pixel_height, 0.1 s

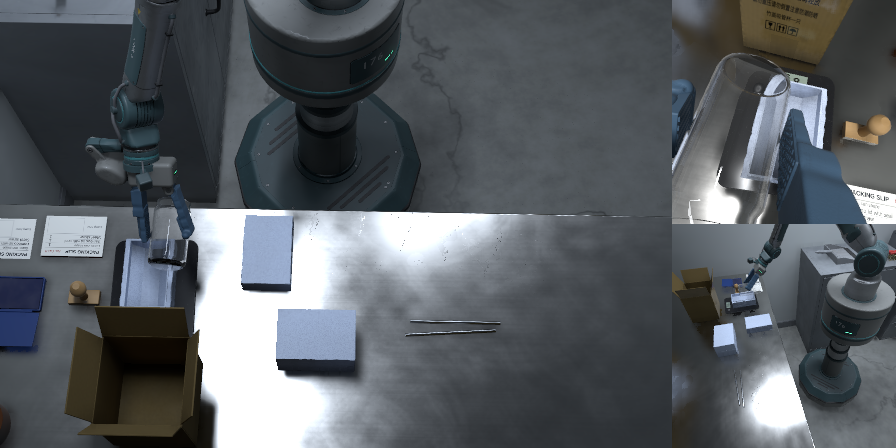R -351 1587 680, 0 73 -68, -100 5 5, 66. Camera 1758, 0 92 40, 100 0 0

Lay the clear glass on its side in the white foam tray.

R128235165498494512490
